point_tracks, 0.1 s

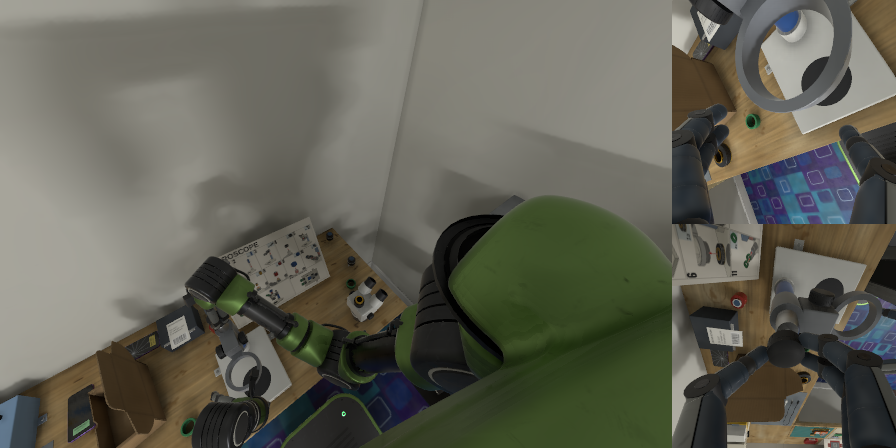R -341 257 653, -14 78 61, 77 47 -43, 29, tips 0 -23 144, 12 23 146, -12 23 146. L -262 479 631, -51 37 78, 85 34 40, 115, tips 0 67 145, 12 -65 147, -12 -65 147. Base. Camera 1707, 0 -68 -73
0: (204.0, 288.9, 0.580)
1: (208.1, 309.7, 0.664)
2: (217.7, 320.9, 0.643)
3: (0.000, -0.023, 0.144)
4: (0.012, 0.023, 0.146)
5: (-0.012, 0.023, 0.146)
10: (247.7, 412.2, 0.538)
11: (262.4, 401.6, 0.658)
12: (211.3, 399.7, 0.604)
13: (0.000, 0.067, 0.145)
14: (0.012, -0.065, 0.147)
15: (-0.012, -0.065, 0.147)
base: (0.000, 0.000, 0.000)

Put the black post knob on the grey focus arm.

0: (204.9, 290.1, 0.583)
1: (210.4, 312.2, 0.663)
2: (217.1, 320.1, 0.648)
3: (0.000, -0.009, 0.139)
4: (0.012, 0.011, 0.143)
5: (-0.012, 0.011, 0.143)
10: (247.8, 412.1, 0.538)
11: (262.4, 401.5, 0.658)
12: (211.3, 399.6, 0.604)
13: (0.000, 0.068, 0.145)
